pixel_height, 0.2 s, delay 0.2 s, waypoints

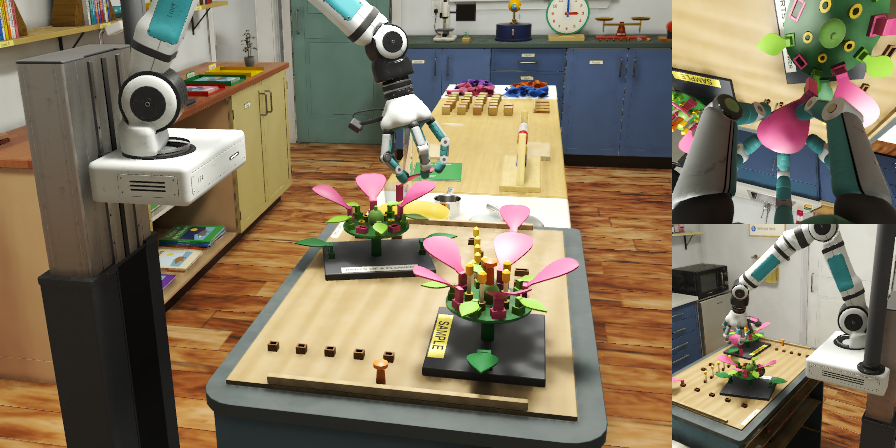R 150 413 1487, 23 95 -20, 85 -10 52, 60, tips 0 -38 146, 34 -11 146, 22 31 146, -23 30 146, -36 -12 146. Base. Camera 634, -1 33 94, 100 3 0

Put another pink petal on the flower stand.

R410188191499517500497t500501500i500500500m498498499r501498499l502501500 B500500500
